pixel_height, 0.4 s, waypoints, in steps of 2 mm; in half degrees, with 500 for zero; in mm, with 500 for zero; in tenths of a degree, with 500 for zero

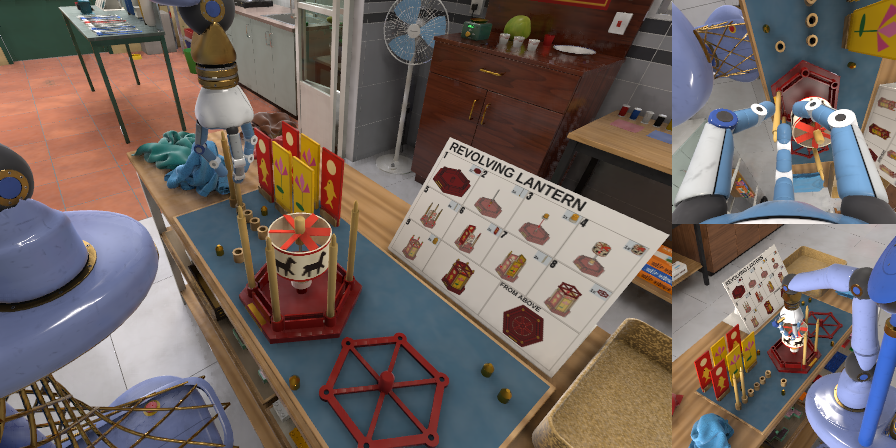R -170 321 556, 1 100 -1, 100 -1 -3, 24, tips 0 -20 147, 17 10 146, -17 10 147. Base. Camera 1396, 2 62 79, 100 -4 0

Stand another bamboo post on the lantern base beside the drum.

R230140531501501501500t500500500i499500500m500500500 B500500500
